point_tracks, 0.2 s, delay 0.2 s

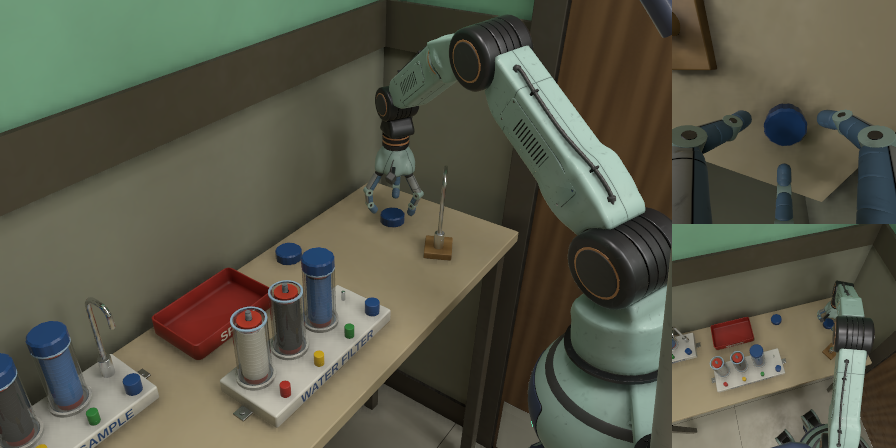R 135 -48 1456, 2 84 54, -76 -34 55, 80, tips 0 -48 146, 42 24 146, -42 24 147. Base. Camera 1619, -2 -84 -54
0: (394.2, 156.4, 1.391)
1: (410.4, 209.4, 1.428)
2: (375.6, 195.8, 1.483)
3: (0.000, -0.048, 0.146)
4: (0.042, 0.024, 0.146)
5: (-0.042, 0.024, 0.147)
base: (0.000, 0.000, 0.000)

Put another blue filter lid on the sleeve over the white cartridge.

0: (393.2, 165.2, 1.405)
1: (408.2, 216.5, 1.446)
2: (376.7, 204.5, 1.495)
3: (0.000, -0.043, 0.146)
4: (0.038, 0.021, 0.146)
5: (-0.038, 0.021, 0.147)
